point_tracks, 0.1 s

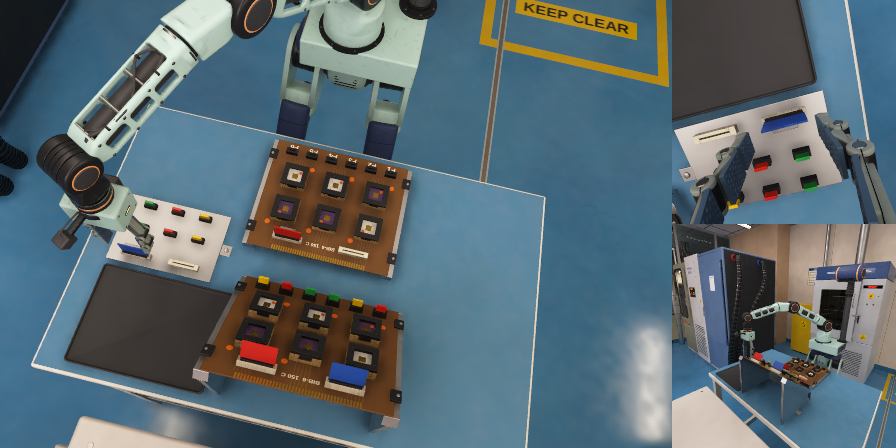R -401 29 1024, -8 41 91, -97 -23 2, 70. Base. Camera 1918, 7 -40 -91
0: (104.9, 211.2, 0.915)
1: (147.4, 243.6, 1.023)
2: (102.0, 232.7, 1.025)
base: (0.000, 0.000, 0.000)

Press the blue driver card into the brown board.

0: (107.2, 215.1, 0.927)
1: (148.9, 246.7, 1.036)
2: (104.1, 235.9, 1.038)
